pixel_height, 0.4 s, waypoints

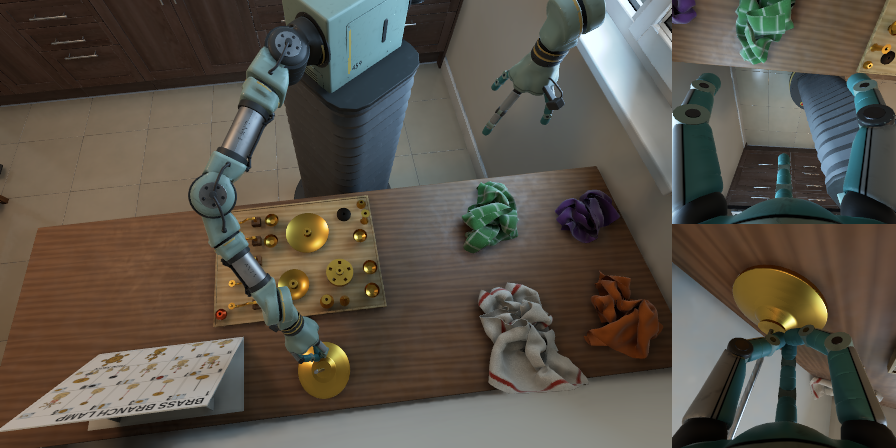R -68 949 19, 36 83 -44, 77 0 64, 0, tips 0 -4 145, 11 3 140, 0 7 144. L 401 614 553, 0 100 0, -75 0 -66, 142, tips 0 82 147, 71 -41 147, -71 -41 147. Base. Camera 1010, -2 92 39, 100 2 0

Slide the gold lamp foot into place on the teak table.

R317353061500500500500t500500502i502504506m495495502 L509110397500500500500 B500500500
